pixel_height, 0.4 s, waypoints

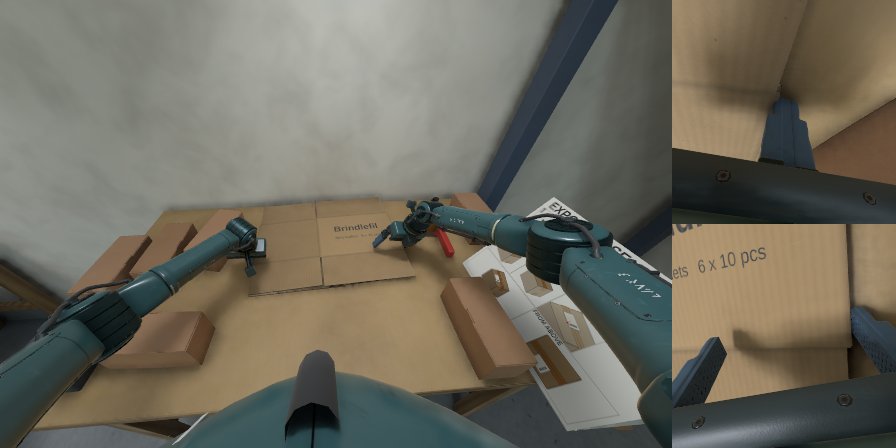R 191 568 544, -33 90 29, 94 27 22, 110. L -288 585 490, -21 92 33, -97 -16 -18, 0. Base. Head -4 41. Camera 600, 0 66 75, 100 0 0

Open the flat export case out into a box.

R387243034499500501499 L253258014500501498501 B499500500 E501499
